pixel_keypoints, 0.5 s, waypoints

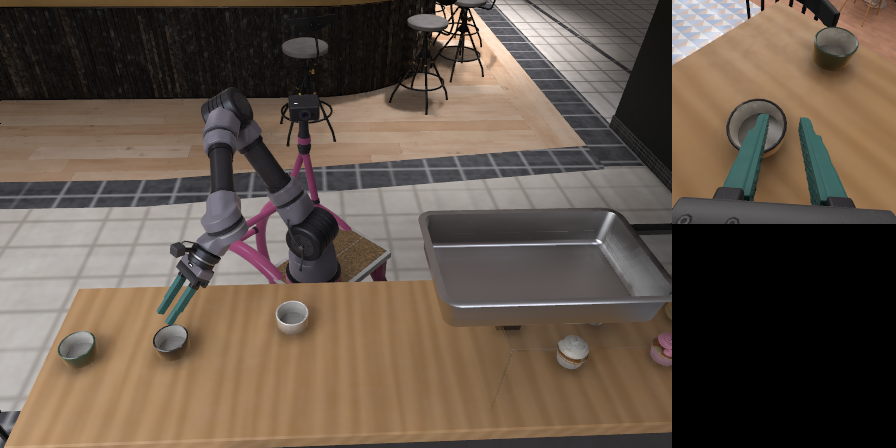R -383 204 1165, -54 84 2, -66 -44 61, 32. Camera 973, 1 -78 -63

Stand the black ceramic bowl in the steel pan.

R356594515333668515323649515
